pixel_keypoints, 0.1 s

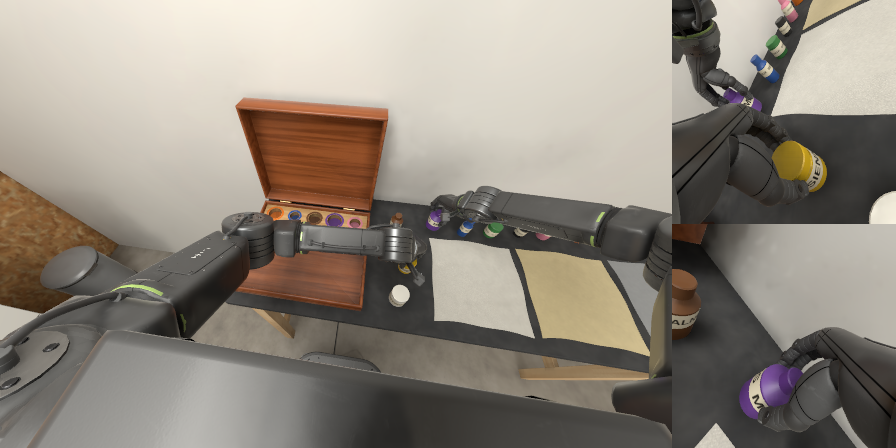R 326 -23 722, 0 57 82, -12 -82 56, 39, tips 13 11 105, 20 63 105, 5 62 105, -9 35 47, -18 35 43. L 207 104 636, 0 57 82, -80 50 -34, 36, tips 13 -14 105, 20 -62 105, 5 -62 105, -8 -36 47, -18 -35 43. Base. Head 8 55. Camera 1479, 0 -57 -82

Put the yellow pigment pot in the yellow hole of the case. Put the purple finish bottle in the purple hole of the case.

R622435424607486439601469430t501519497i499490499m500491497r500500500l500500500 L587503428567546443577534437t501483497i499509498m500508498r500501500l500500500
